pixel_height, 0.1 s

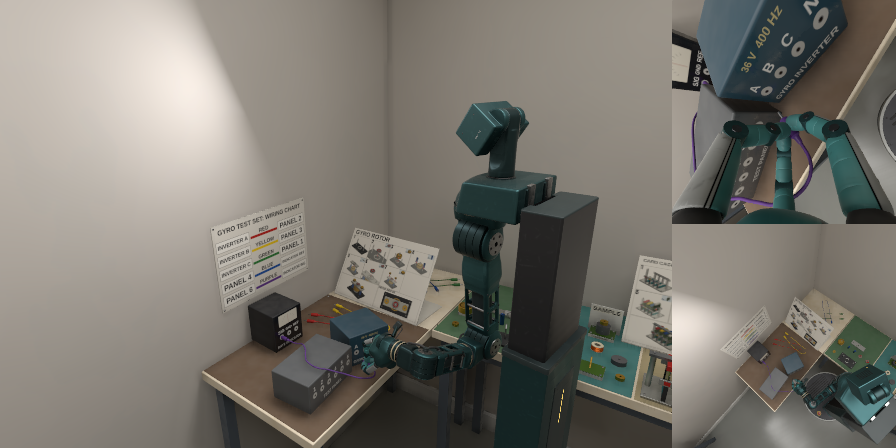R 60 806 1084, -46 69 56, 44 73 -53, 0, tips 0 0 142, 10 6 150, -10 6 149. Base. Camera 867, -1 31 95, 100 4 0

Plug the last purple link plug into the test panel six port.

R365361063500481500524t500508494i466482468m533483471 B500500500
